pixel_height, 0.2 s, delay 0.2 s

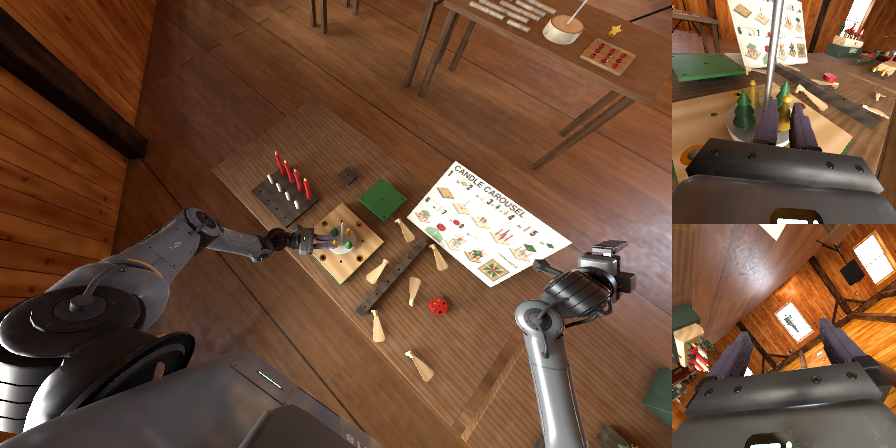R 651 520 98, 89 31 32, -15 -48 87, 94. L -15 838 248, 99 13 -2, -2 -1 -100, 20. Base. Head 30 69. Camera 917, 0 93 36, 100 0 0

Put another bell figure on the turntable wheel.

R615265397 L331242077500500501494 B500500500
